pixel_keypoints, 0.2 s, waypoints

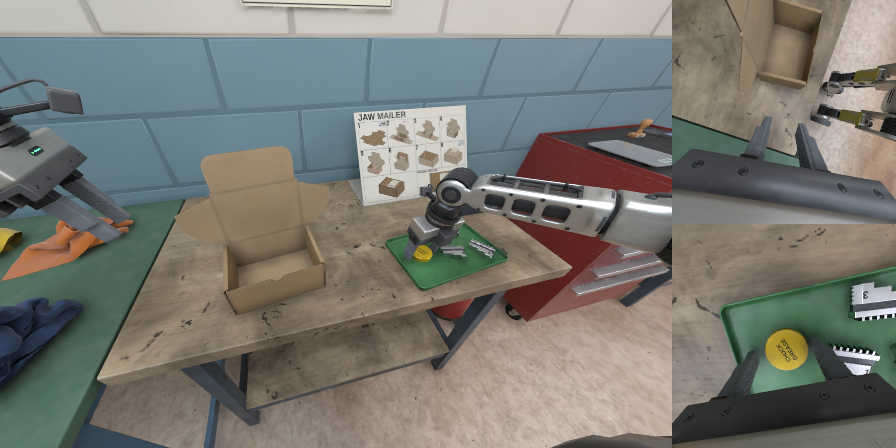R 222 71 583, -5 68 73, 93 -23 29, 73. L -323 -1 323, 32 65 69, 36 59 -72, 34. Base. Head -13 39. Camera 445, 0 -77 -63

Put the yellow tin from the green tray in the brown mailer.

R601491499573545505595534493 L166389502 B500500500 E500500
